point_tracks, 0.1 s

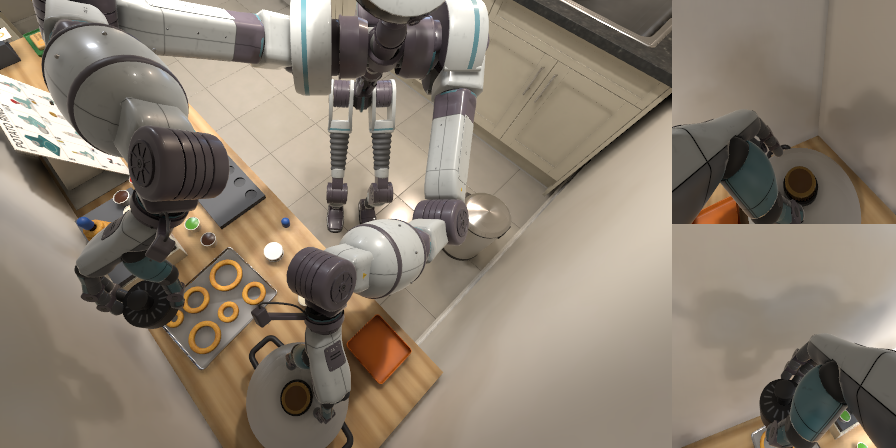R -295 118 488, 0 75 66, -100 4 -5, 66, tips 21 14 153, 29 101 154, 6 100 154. L -57 307 592, -37 59 72, -55 -76 34, 51, tips 22 -9 153, 22 -107 154, 8 -54 93. Base. Camera 1736, 2 -43 -90
0: (108.1, 244.1, 0.409)
1: (173.0, 297.9, 0.490)
2: (116.0, 300.5, 0.486)
3: (0.021, 0.014, 0.153)
4: (0.029, 0.101, 0.154)
5: (0.006, 0.100, 0.154)
10: (327.6, 370.2, 0.506)
11: (295.2, 368.9, 0.604)
12: (314.8, 404.4, 0.580)
13: (0.022, -0.009, 0.153)
14: (0.022, -0.107, 0.154)
15: (0.008, -0.054, 0.093)
base: (0.000, 0.000, 0.000)

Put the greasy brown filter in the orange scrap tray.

0: (107.9, 244.1, 0.409)
1: (167.9, 298.1, 0.489)
2: (120.8, 300.3, 0.486)
3: (0.024, 0.053, 0.146)
4: (0.028, 0.075, 0.150)
5: (0.007, 0.087, 0.151)
10: (327.0, 371.3, 0.508)
11: (295.0, 370.2, 0.606)
12: (314.1, 404.7, 0.583)
13: (0.022, -0.011, 0.153)
14: (0.022, -0.104, 0.154)
